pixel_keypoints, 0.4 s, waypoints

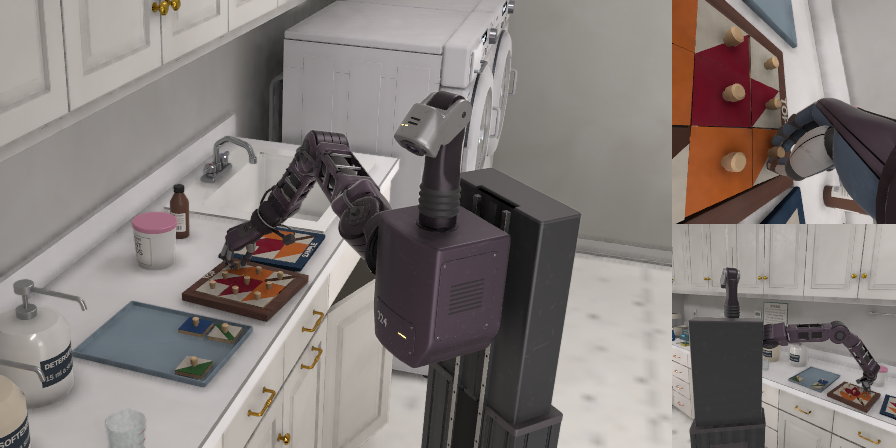R -234 92 2200, -17 70 69, -93 12 -36, 13, tips 12 26 105, 20 51 106, 5 52 105, -8 35 50, -18 34 46. Base. Camera 1865, 4 -92 -40

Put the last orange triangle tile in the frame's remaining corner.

R407485494412536496391541492t500486499i500516500m500514500r500498503l500500502 B500500500
